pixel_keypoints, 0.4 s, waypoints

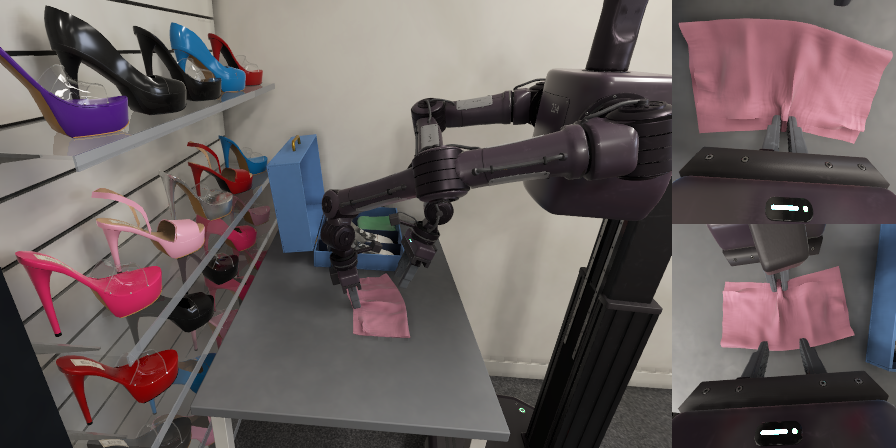R 171 140 1003, -36 86 37, -7 -42 90, 44. L 53 207 1022, 23 87 44, 10 42 -90, 10. Base. Camera 629, 2 -91 -42

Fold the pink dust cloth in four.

R584521500 L510552494519611497519604490 B500500500
